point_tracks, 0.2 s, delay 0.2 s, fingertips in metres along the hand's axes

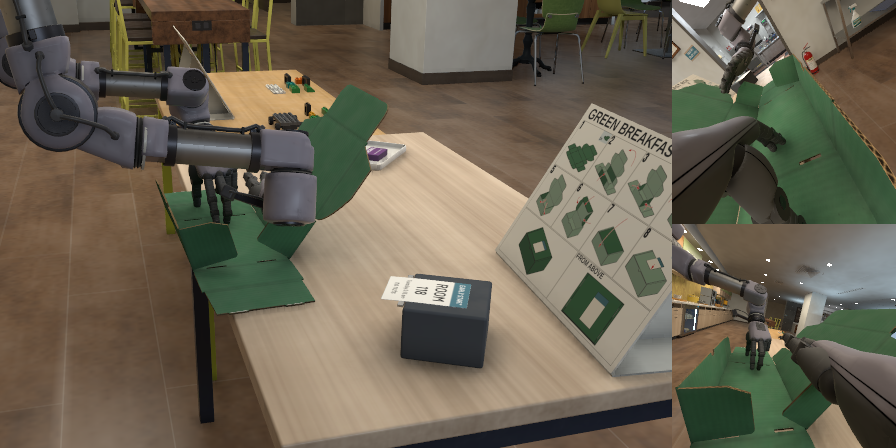R -136 4 1316, -40 60 70, 18 -69 70, 29, tips 56 104 74, 30 143 97, 5 153 102, -20 144 98, -44 122 85. L -249 -27 1567, 1 94 33, -53 -27 80, 96, tips 15 13 122, 26 -106 124, 5 -106 125, -11 -40 66, -27 -37 60. Base. Camera 1345, 1 -94 -35
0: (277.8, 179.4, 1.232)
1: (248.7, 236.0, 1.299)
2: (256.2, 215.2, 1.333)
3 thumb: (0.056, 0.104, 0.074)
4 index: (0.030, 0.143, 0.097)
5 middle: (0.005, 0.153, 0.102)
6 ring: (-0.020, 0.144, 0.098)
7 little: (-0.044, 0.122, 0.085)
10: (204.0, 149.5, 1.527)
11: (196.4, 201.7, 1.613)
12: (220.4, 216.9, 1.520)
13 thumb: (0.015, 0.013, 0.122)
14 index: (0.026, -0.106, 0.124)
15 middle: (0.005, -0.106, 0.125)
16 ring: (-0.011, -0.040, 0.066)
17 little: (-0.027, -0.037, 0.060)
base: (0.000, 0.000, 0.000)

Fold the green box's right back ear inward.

0: (273.8, 191.4, 1.255)
1: (245.6, 245.8, 1.323)
2: (253.2, 224.8, 1.357)
3 thumb: (0.056, 0.104, 0.075)
6 ring: (-0.020, 0.145, 0.098)
7 little: (-0.044, 0.122, 0.086)
10: (201.6, 157.4, 1.533)
11: (192.8, 207.9, 1.618)
12: (215.4, 224.5, 1.532)
13 thumb: (0.015, 0.008, 0.123)
15 middle: (0.005, -0.081, 0.128)
